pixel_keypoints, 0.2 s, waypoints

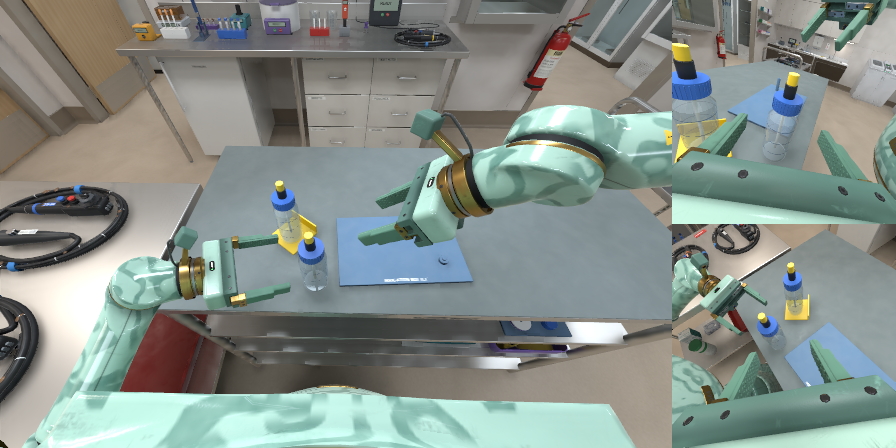R 63 -8 376, -61 24 76, 42 -71 56, 70. L -110 72 456, 92 -12 37, 33 75 -58, 98. Camera 532, 0 -61 -79

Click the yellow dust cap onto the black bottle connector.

R627458479539530483556467485 L364572480443598475431514486
